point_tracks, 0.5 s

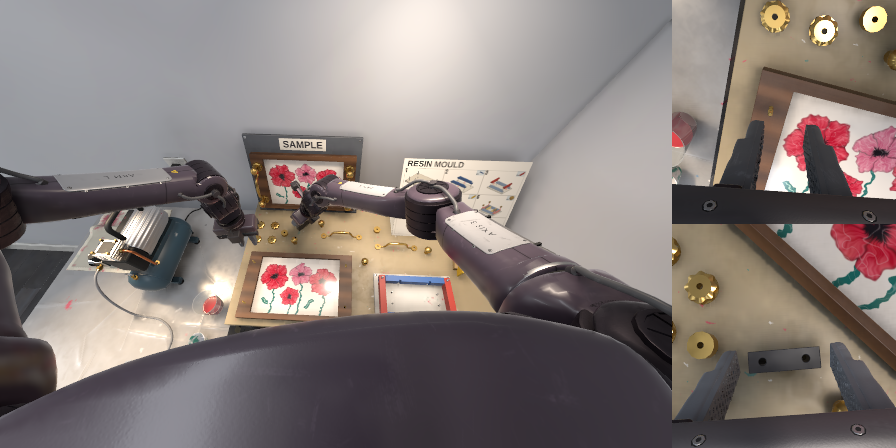R -130 -26 861, -33 19 93, 70 -61 37, 69. L -282 57 720, 0 52 85, 99 -11 7, 30. Base. Camera 790, 0 -52 -86
0: (308.0, 208.4, 0.750)
1: (292.3, 223.2, 0.844)
2: (309.9, 209.4, 0.877)
10: (232.7, 221.0, 0.618)
11: (255.0, 239.8, 0.722)
12: (239.2, 241.6, 0.719)
base: (0.000, 0.000, 0.000)

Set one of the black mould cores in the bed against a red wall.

0: (308.6, 211.8, 0.765)
1: (293.3, 226.1, 0.860)
2: (310.4, 212.3, 0.892)
10: (232.8, 221.0, 0.618)
11: (255.0, 239.8, 0.722)
12: (239.2, 241.6, 0.719)
